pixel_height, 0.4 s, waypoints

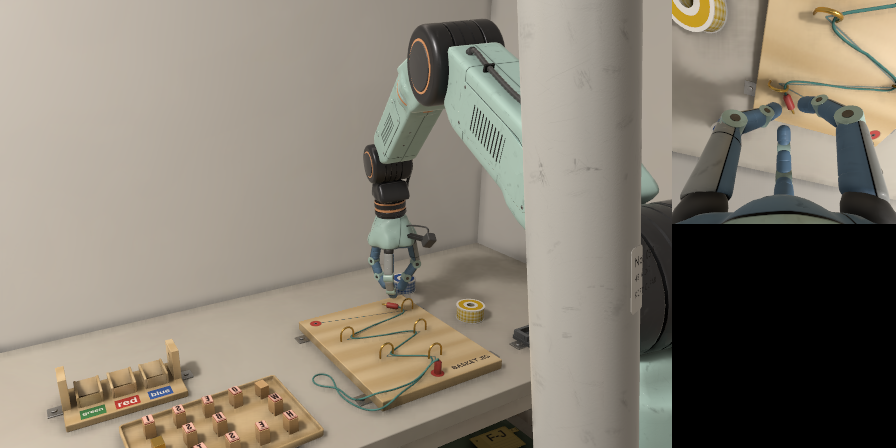R 108 479 1064, 7 100 2, -97 8 -24, 27, tips 0 -12 147, 23 13 146, -23 13 147. Base. Camera 548, -1 31 95, 100 2 0

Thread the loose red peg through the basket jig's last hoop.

R394299037500498500499t500500500i499500500m500500500
